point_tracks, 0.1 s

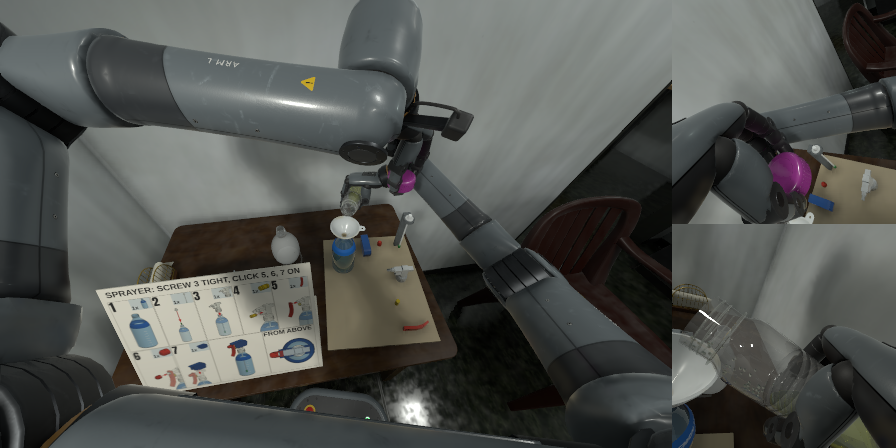R 32 -63 705, -39 69 60, -86 -51 3, 11, tips 16 19 121, 24 54 126, 6 38 120, -12 44 120. L 119 -83 402, 1 66 75, -62 60 -51, 38, tips 17 -20 123, 26 -74 125, 6 -74 124, -14 -43 56. Base. Head 6 49. Camera 681, 0 -66 -75
0: (363.2, 171.2, 0.632)
1: (349.4, 205.4, 0.704)
2: (341.1, 200.5, 0.705)
3: (0.016, 0.019, 0.121)
4: (0.024, 0.054, 0.126)
5: (0.006, 0.038, 0.120)
6: (-0.012, 0.044, 0.120)
10: (420.1, 106.8, 0.312)
11: (393.6, 185.1, 0.387)
12: (408.6, 169.3, 0.417)
13: (0.017, -0.020, 0.123)
14: (0.026, -0.074, 0.125)
15: (0.006, -0.074, 0.124)
16: (-0.014, -0.043, 0.056)
base: (0.000, 0.000, 0.000)
head: (0.100, 0.849)

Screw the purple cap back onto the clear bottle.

0: (363.5, 171.8, 0.639)
1: (347.9, 205.8, 0.705)
2: (342.5, 202.6, 0.706)
3: (0.019, 0.046, 0.116)
4: (0.022, 0.030, 0.115)
6: (-0.012, 0.043, 0.119)
10: (420.2, 106.8, 0.312)
11: (395.7, 183.0, 0.391)
12: (407.0, 171.1, 0.413)
13: (0.019, -0.050, 0.114)
14: (0.025, -0.057, 0.121)
15: (0.006, -0.059, 0.119)
16: (-0.013, -0.043, 0.056)
head: (0.101, 0.848)
